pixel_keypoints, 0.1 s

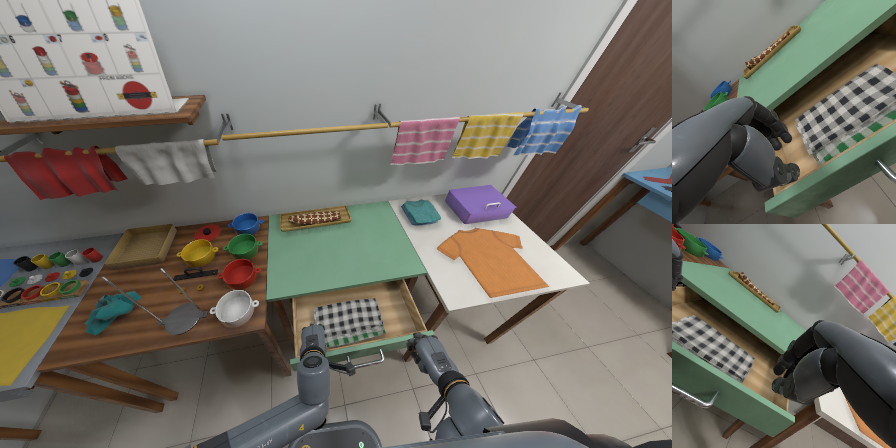R 220 358 640, -6 42 91, -16 -90 40, 3, tips 17 37 123, 24 57 125, 6 56 125, -13 41 67. L -55 381 725, -2 63 78, 18 77 -62, 29, tips 17 -24 123, 26 -70 125, 6 -70 124, -13 -40 67. Base. Head -6 45. Camera 1606, 0 -71 -70

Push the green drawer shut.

R596696505578698501574679507t500500500i500500500m500500500r500500500 L480663500483692495481662504t500500500i500500500m500500500r500500500 B500500500
